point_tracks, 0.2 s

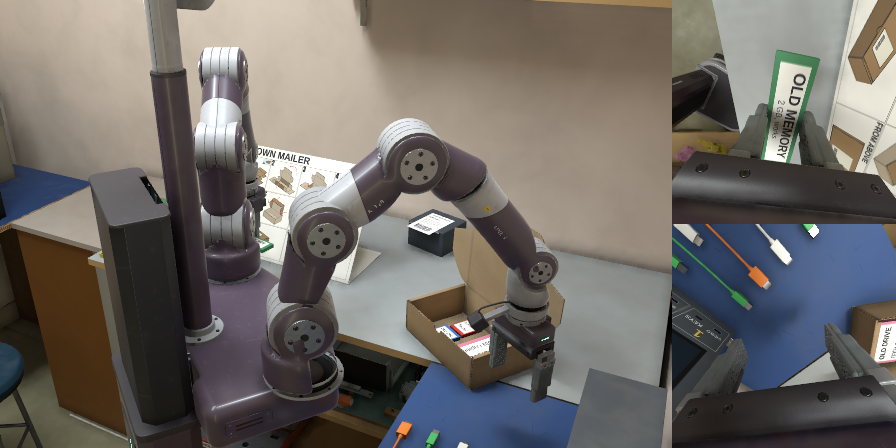R 310 260 1139, 2 90 44, -47 -38 80, 92. L -221 30 1655, -1 90 44, 64 -34 70, 39. Camera 874, -1 -90 -44
0: (523.9, 316.2, 1.086)
1: (539.7, 394.2, 1.094)
2: (494.8, 357.2, 1.183)
10: (243.5, 190.5, 1.602)
11: (254.6, 230.9, 1.675)
12: (237.4, 239.2, 1.634)

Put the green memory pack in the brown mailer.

0: (523.8, 316.3, 1.086)
1: (539.6, 394.3, 1.094)
2: (494.7, 357.3, 1.183)
10: (265.9, 191.6, 1.573)
11: (271.1, 235.6, 1.632)
12: (265.0, 238.3, 1.619)
